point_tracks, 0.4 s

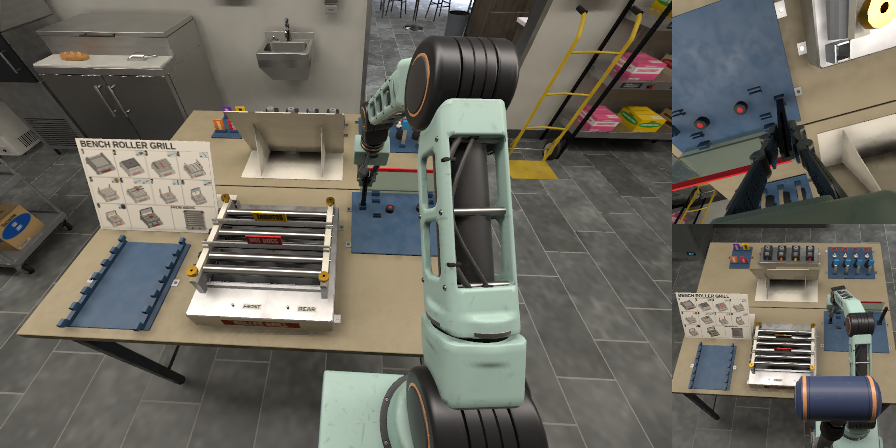R 99 -145 886, 1 39 92, -100 -5 3, 19. Base. Head 3 50. Camera 717, 0 -65 -76
0: (368.8, 156.7, 0.775)
1: (370.8, 179.5, 0.885)
2: (359.1, 179.0, 0.886)
base: (0.000, 0.000, 0.000)
head: (0.052, 0.869)

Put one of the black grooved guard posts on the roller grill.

0: (369.1, 154.4, 0.769)
1: (369.4, 177.6, 0.879)
2: (360.8, 177.2, 0.880)
